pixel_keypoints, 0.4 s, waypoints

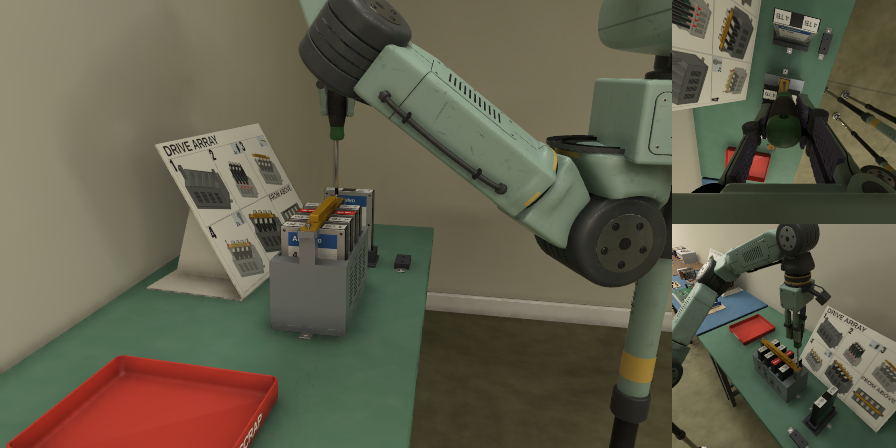R 2 -205 941, -1 95 32, 100 1 0, 31. Base. Camera 385, 1 -96 -27

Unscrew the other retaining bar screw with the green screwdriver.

R502212503499323493505322511
